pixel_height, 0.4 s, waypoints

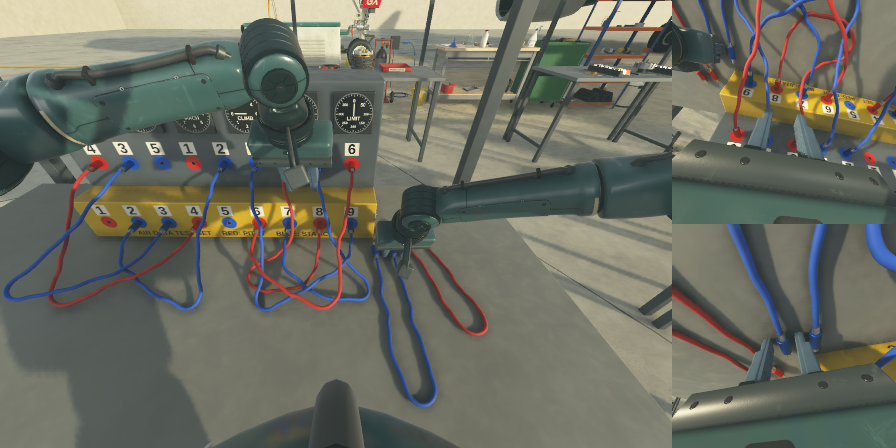R 137 433 423, 0 91 42, -100 1 -3, 31. L -60 228 389, 1 90 43, -100 0 3, 31. Base. Head 0 40. Camera 448, 0 64 77, 100 0 0

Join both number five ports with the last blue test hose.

R393250015500501501469 L301182219500498500500 B500501500 E500500
